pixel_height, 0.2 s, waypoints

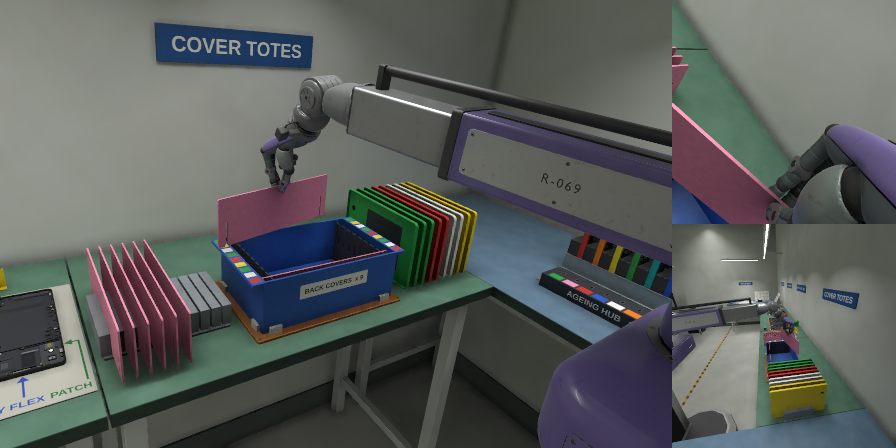R -91 309 929, 8 99 8, -74 0 67, 0, tips 15 41 121, 23 54 121, 6 54 122, -8 28 64, -17 31 57. Base. Camera 539, 3 38 92, 100 -9 0

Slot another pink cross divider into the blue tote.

R291183229501522499501t501514494i499493497m499493496r500500499l500500501 B500500500
